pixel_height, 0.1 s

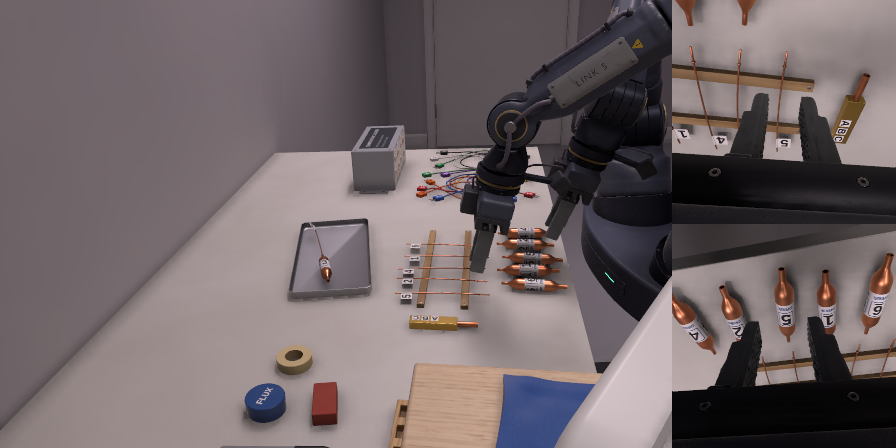R 326 445 930, -33 94 10, -30 0 -95, 36. L 179 445 834, -22 97 4, -19 0 -98, 24. Camera 517, -4 40 92, 100 9 0

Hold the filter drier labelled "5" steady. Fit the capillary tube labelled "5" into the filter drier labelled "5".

R551226070 L475259071500500500500
